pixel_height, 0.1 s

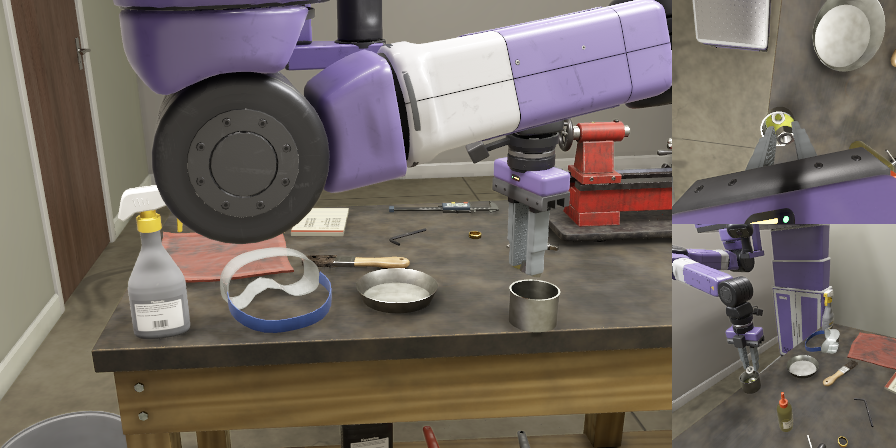R 263 409 953, 2 100 1, -40 0 92, 28. Camera 504, -1 34 94, 100 3 0

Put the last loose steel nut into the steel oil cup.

R535262094499499502492
